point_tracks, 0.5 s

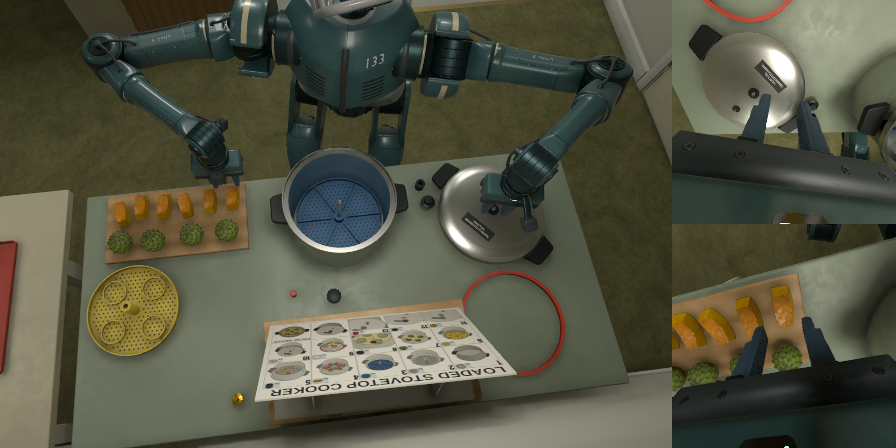R -275 -105 1171, -2 34 94, 99 -10 5, 42. L 345 -33 1016, -2 34 94, -99 -12 3, 32. Base. Camera 1962, 1 -34 -94
0: (214.2, 158.4, 1.058)
1: (212.6, 182.1, 1.169)
2: (237.5, 179.7, 1.172)
10: (515.1, 184.8, 0.903)
11: (482.3, 206.3, 1.016)
12: (506.1, 209.2, 1.015)
base: (0.000, 0.000, 0.000)

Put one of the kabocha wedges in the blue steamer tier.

0: (215.4, 161.6, 1.076)
1: (213.8, 184.2, 1.188)
2: (238.3, 183.1, 1.190)
